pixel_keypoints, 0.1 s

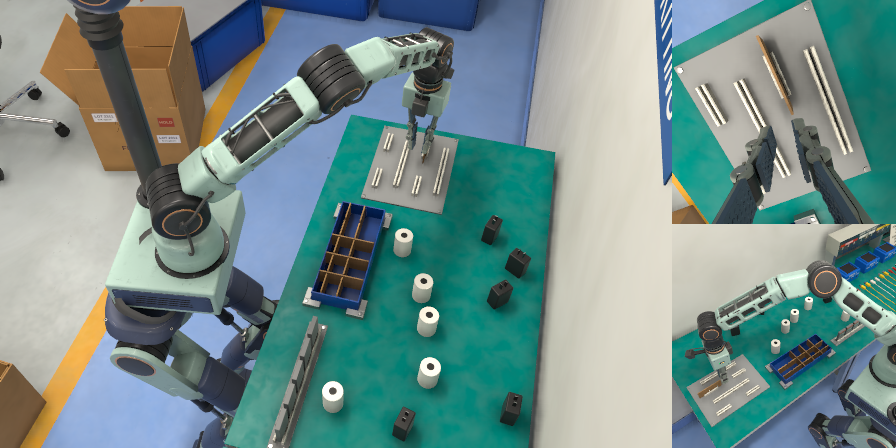R 204 -199 1575, 0 61 79, 91 33 -25, 22. Base. Camera 2000, 0 -62 -79

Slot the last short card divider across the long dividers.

R594312511580364509597370511 B500500500
